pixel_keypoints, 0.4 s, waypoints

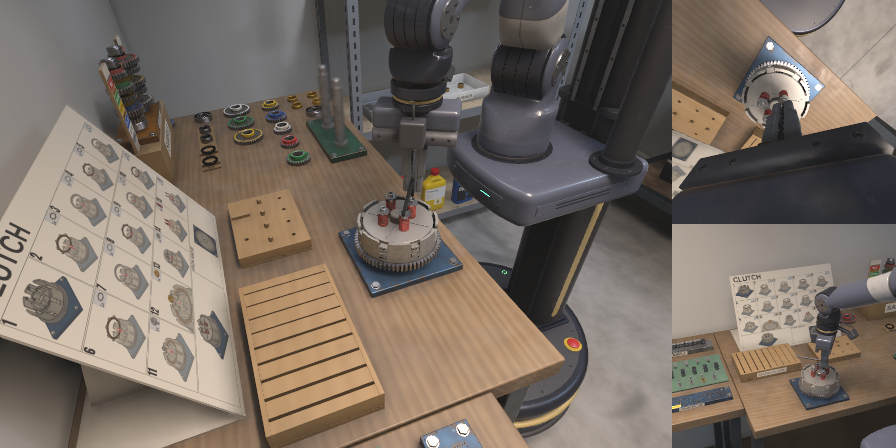R 115 -63 590, 8 78 62, 95 13 -27, 4. Base. Camera 1344, -8 -78 -63

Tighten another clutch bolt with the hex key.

R580311491571433479581426504 B500500500
